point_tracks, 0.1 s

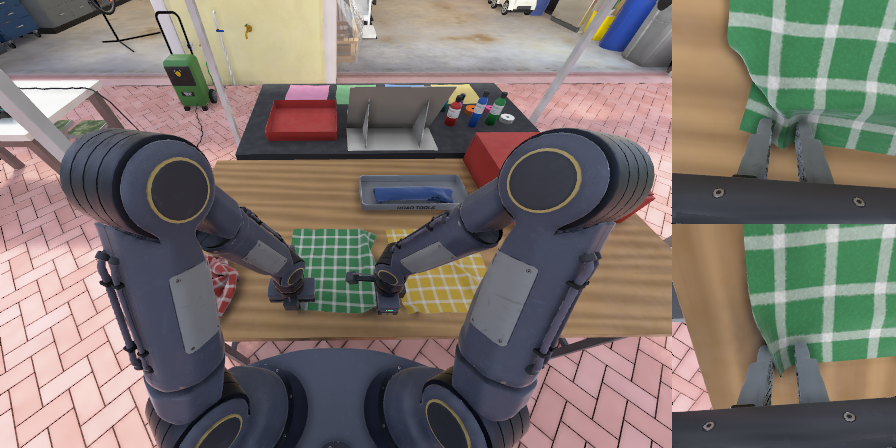R 123 221 687, 0 62 78, 0 -78 62, 18. L -107 223 689, 0 62 78, 100 -1 0, 20. Base. Head 0 52. Camera 693, 0 -62 -78
0: (386.3, 284.2, 0.593)
1: (380.0, 309.7, 0.675)
2: (378.5, 296.3, 0.699)
10: (290.2, 285.0, 0.595)
11: (303.6, 303.3, 0.689)
12: (289.2, 303.3, 0.689)
base: (0.000, 0.000, 0.000)
head: (-0.001, 0.900)

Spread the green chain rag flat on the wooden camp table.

0: (386.3, 285.7, 0.592)
1: (380.0, 311.7, 0.673)
2: (378.2, 296.6, 0.699)
10: (285.9, 285.2, 0.595)
11: (303.3, 303.7, 0.689)
12: (282.0, 303.8, 0.689)
